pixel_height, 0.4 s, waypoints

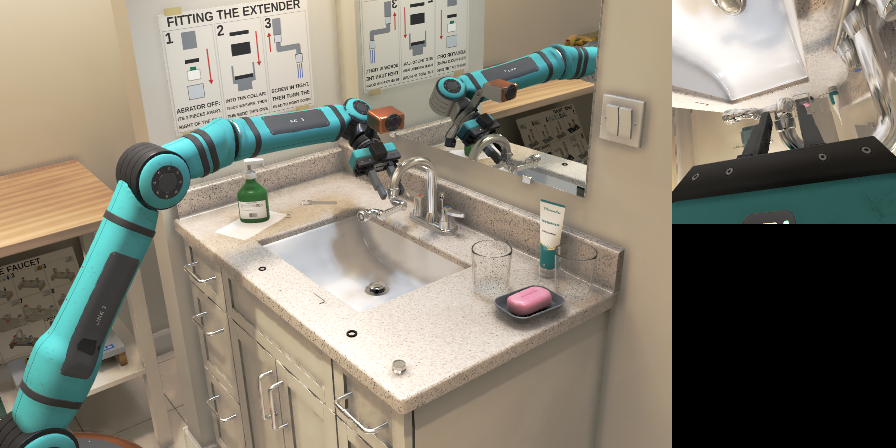R 93 615 1551, 35 58 -73, 91 -1 42, 35. Base. Camera 733, -2 41 91, 100 6 0

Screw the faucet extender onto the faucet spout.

R390195107499501500500 B500500500
